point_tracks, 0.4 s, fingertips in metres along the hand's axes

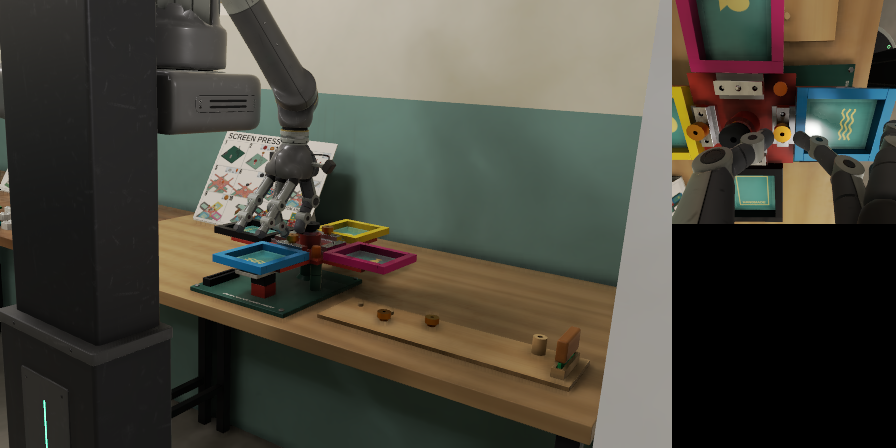R -94 3 1418, -4 97 22, -62 15 -77, 25, tips 0 -26 176, 30 124 157, 0 23 178, -30 124 157. Base. Camera 1267, 5 -97 -22
0: (292.7, 168.6, 1.391)
1: (298.0, 222.8, 1.435)
2: (283.9, 226.0, 1.401)
3 thumb: (0.000, -0.026, 0.176)
4 index: (0.030, 0.124, 0.157)
5 middle: (0.000, 0.023, 0.178)
6 ring: (-0.030, 0.124, 0.157)
base: (0.000, 0.000, 0.000)

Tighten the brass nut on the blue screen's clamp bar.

0: (293.5, 168.4, 1.390)
1: (291.2, 221.8, 1.438)
2: (292.3, 226.7, 1.395)
3 thumb: (0.000, -0.025, 0.176)
4 index: (0.030, 0.125, 0.157)
5 middle: (0.000, 0.022, 0.179)
6 ring: (-0.030, 0.125, 0.157)
